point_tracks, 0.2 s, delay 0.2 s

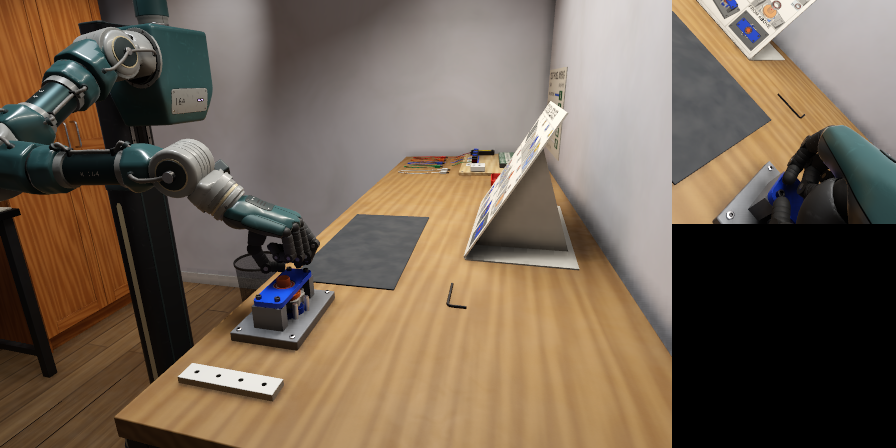R -70 75 668, 23 93 29, 97 -21 -8, 4, tips 17 33 107, 18 61 108, 6 43 74, -10 40 65, -21 39 59. Base. Camera 318, -6 -95 -30
0: (269.1, 198.2, 0.633)
1: (282.6, 272.9, 0.669)
2: (297.7, 269.7, 0.667)
3: (0.017, 0.033, 0.107)
4: (0.018, 0.061, 0.108)
5: (0.006, 0.043, 0.074)
6: (-0.010, 0.040, 0.065)
7: (-0.021, 0.039, 0.059)
base: (0.000, 0.000, 0.000)

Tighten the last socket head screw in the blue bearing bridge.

0: (268.3, 199.9, 0.633)
1: (282.1, 274.2, 0.670)
2: (297.2, 270.9, 0.668)
4: (0.018, 0.061, 0.107)
6: (-0.010, 0.040, 0.066)
7: (-0.021, 0.039, 0.060)
